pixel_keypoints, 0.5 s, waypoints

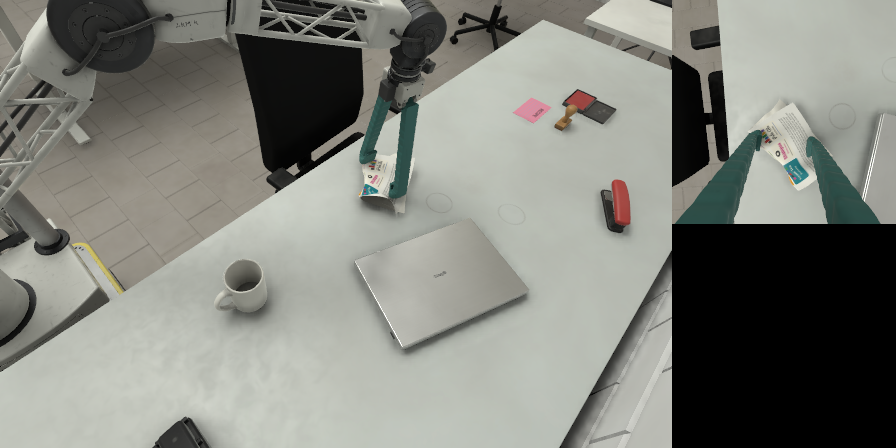R 127 -141 1066, -5 56 82, 52 72 -46, 116. Camera 1535, 4 -61 -79

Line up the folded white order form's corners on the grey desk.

R550373507531402504559445502
